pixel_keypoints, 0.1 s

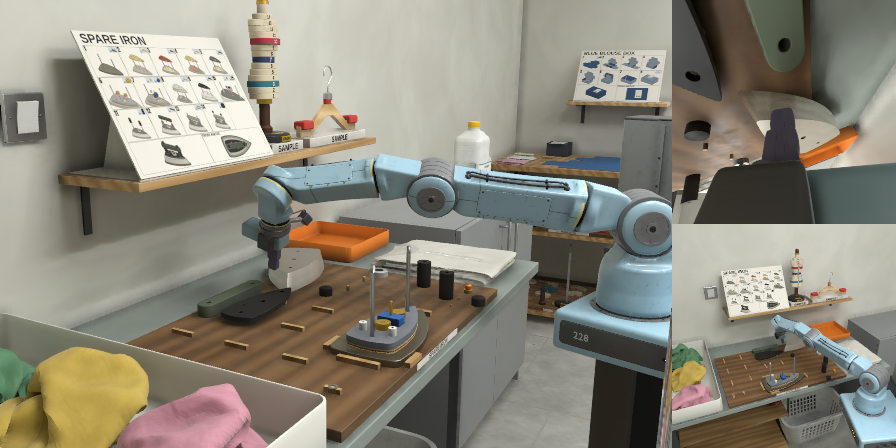R -141 88 1588, -9 84 54, -85 -35 41, 0. Base. Camera 513, 0 -98 -22

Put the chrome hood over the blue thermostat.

R439493501 B500500500
